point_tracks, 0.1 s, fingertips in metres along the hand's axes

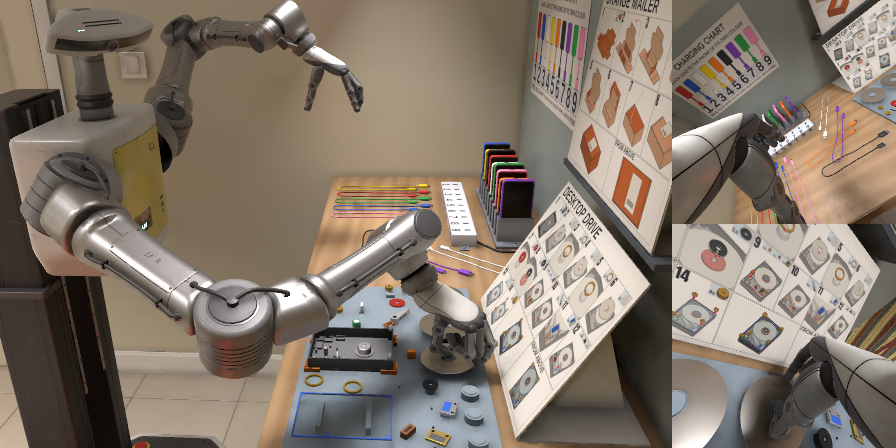R 215 232 1086, 8 93 35, 85 11 -51, 19, tips 16 27 122, 17 77 124, 7 47 81, -11 43 72. L -10 -290 1565, 3 93 38, -100 -1 9, 104, tips 9 10 133, 25 -112 135, 6 -113 135, -11 -113 131. Base. Camera 662, -2 -92 -38
0: (459.3, 295.5, 1.045)
1: (449.8, 355.7, 1.096)
2: (471.3, 360.6, 1.077)
3 thumb: (0.016, 0.027, 0.122)
4 index: (0.017, 0.077, 0.124)
5 middle: (0.007, 0.047, 0.081)
6 ring: (-0.011, 0.043, 0.072)
10: (329.7, 55.6, 1.520)
11: (306.3, 105.6, 1.571)
12: (356.2, 105.2, 1.560)
13 thumb: (0.009, 0.010, 0.133)
14 index: (0.025, -0.112, 0.135)
15 middle: (0.006, -0.113, 0.135)
16 ring: (-0.011, -0.113, 0.131)
base: (0.000, 0.000, 0.000)

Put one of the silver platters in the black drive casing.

0: (453.7, 294.5, 1.050)
1: (450.0, 356.1, 1.097)
2: (469.9, 359.4, 1.078)
4 index: (0.018, 0.071, 0.122)
6 ring: (-0.011, 0.043, 0.071)
10: (329.6, 55.6, 1.520)
11: (306.3, 105.7, 1.571)
12: (356.2, 105.2, 1.560)
base: (0.000, 0.000, 0.001)
